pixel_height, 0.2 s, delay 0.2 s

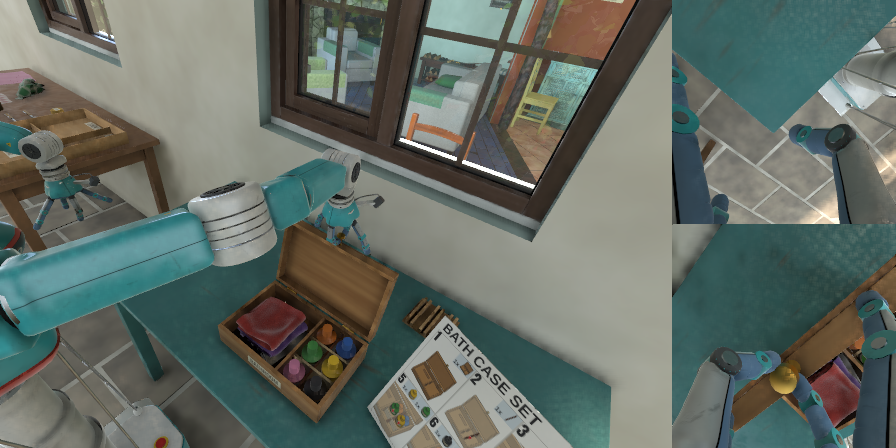R 64 525 626, 12 98 17, -58 21 -79, 14, tips 0 -13 121, 75 0 122, 0 14 121, -76 0 122. L -709 652 786, 10 99 -8, 80 -13 -58, 84, tips 0 15 123, 94 0 111, 0 -83 118, -96 0 108. Base. Camera 811, 6 61 79, 100 -10 0

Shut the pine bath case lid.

R338237289500500500487t500501500i500500500m500497499r500500500 L077215158500500500499t500500500i501500499m500500500r500500500 B500500500
